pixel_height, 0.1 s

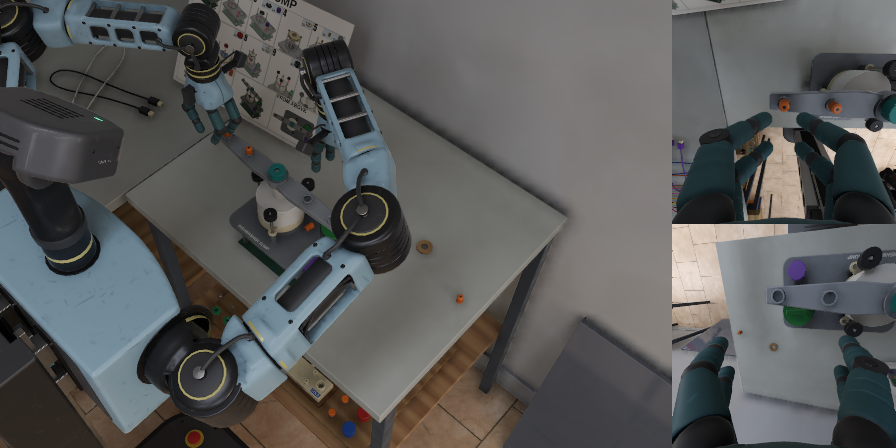R 20 969 819, 16 98 -15, -71 22 67, 112, tips 18 -66 131, 19 65 131, -19 66 131, -19 -66 131. L -227 983 944, 0 100 0, 73 0 -68, 24, tips 19 21 131, 19 -20 131, -19 -20 131, -19 20 131. Base. Camera 1230, 0 81 59, 100 0 0

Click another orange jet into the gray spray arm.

R348172262i500501500m500500501r500500500 L217129237500500500496t500497499i500502500m500503500r500498500 B500500500
